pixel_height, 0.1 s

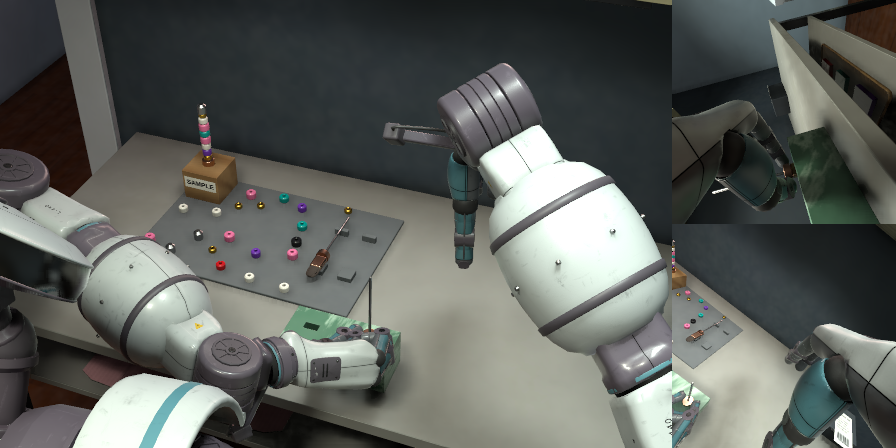R 151 765 992, 0 100 0, 26 0 96, 119, tips 21 -14 152, 30 130 154, 6 130 155. L 18 994 1022, 31 33 89, -95 6 30, 7, tips 22 -40 153, 24 -78 155, 9 -55 80. Base. Camera 1071, -2 61 79, 100 3 0

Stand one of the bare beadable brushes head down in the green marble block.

R473217306t500500500i500500500 L366335077500500500501t500501500i500500500m500500500
